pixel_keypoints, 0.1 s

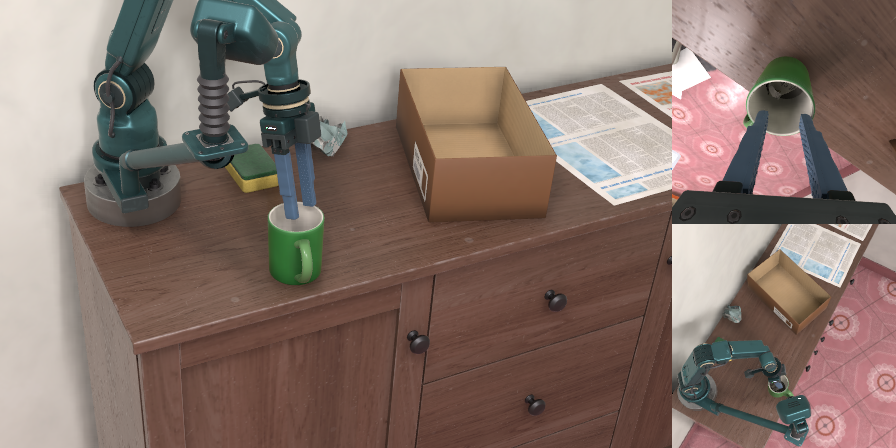R -50 -28 1455, 11 90 42, 51 -41 76, 35. Camera 912, 4 -83 -56

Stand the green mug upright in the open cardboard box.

R452333513457466505483447502
